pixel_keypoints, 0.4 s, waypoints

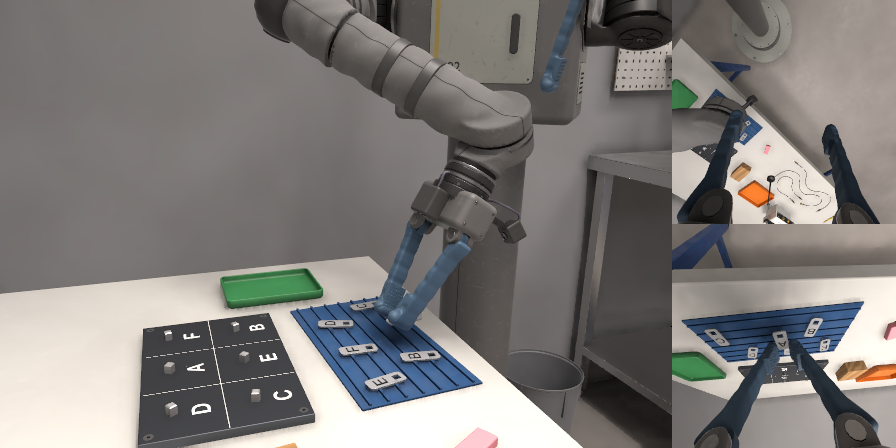R 72 104 684, -49 87 0, 44 24 -87, 17. L 311 -157 634, 0 96 27, 83 15 -53, 124. Camera 1128, 0 -96 -27

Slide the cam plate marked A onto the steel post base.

R490485390432610421433627419 L790128500
